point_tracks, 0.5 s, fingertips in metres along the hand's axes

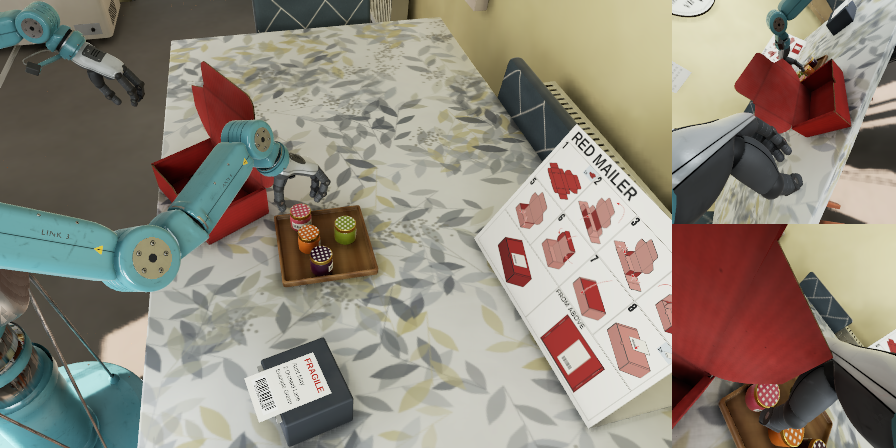R -76 -50 1101, -3 72 70, 84 -35 40, 59, tips 15 9 124, 21 84 126, 4 84 125. L -478 -282 1220, 18 59 79, -97 -5 25, 30, tips 15 -24 124, 21 -69 125, 4 -69 125. Base. Camera 831, -1 -70 -71
0: (296.7, 151.2, 1.017)
1: (280.7, 205.2, 1.085)
2: (314.6, 192.2, 1.117)
3 thumb: (0.015, 0.009, 0.124)
4 index: (0.021, 0.084, 0.126)
5 middle: (0.004, 0.084, 0.125)
10: (96.8, 54.7, 1.126)
11: (115.2, 98.9, 1.227)
12: (134.3, 98.6, 1.214)
13 thumb: (0.015, -0.024, 0.124)
14 index: (0.021, -0.069, 0.125)
15 middle: (0.004, -0.069, 0.125)
base: (0.000, 0.000, 0.000)

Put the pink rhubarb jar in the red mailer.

0: (299.2, 169.0, 1.051)
1: (284.0, 221.0, 1.116)
2: (315.6, 207.0, 1.151)
10: (96.8, 54.7, 1.126)
11: (115.2, 98.9, 1.227)
12: (134.4, 98.6, 1.214)
13 thumb: (0.016, -0.024, 0.124)
